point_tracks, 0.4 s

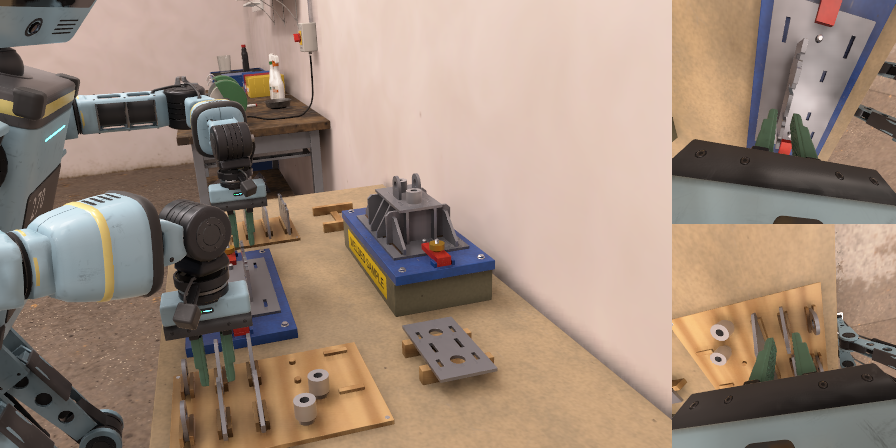R -162 203 789, 7 94 33, -97 14 -19, 23. L -192 33 1207, 7 94 34, -97 14 -19, 20. Base. Camera 536, -7 -94 -33
0: (203.3, 292.4, 0.749)
1: (232.3, 368.7, 0.793)
2: (200.1, 374.7, 0.785)
10: (235.6, 183.4, 1.166)
11: (233.2, 240.1, 1.203)
12: (252.3, 237.4, 1.210)
base: (0.000, 0.000, 0.000)

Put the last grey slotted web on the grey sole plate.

0: (203.3, 292.2, 0.749)
1: (232.2, 368.5, 0.793)
2: (200.0, 374.6, 0.785)
10: (248.2, 164.7, 1.259)
11: (245.5, 217.8, 1.296)
12: (263.2, 215.5, 1.303)
